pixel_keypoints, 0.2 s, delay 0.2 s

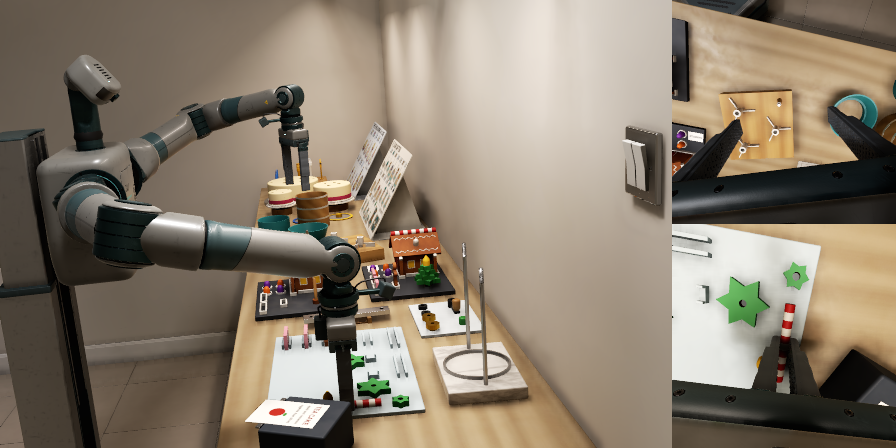R 19 310 1375, 8 97 23, 3 23 -97, 13. L -116 -122 2358, 8 97 23, -40 -18 90, 128. Base. Camera 643, -8 -97 -23

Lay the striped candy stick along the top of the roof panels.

R503644504507736502508745506 L457379500 B500500500
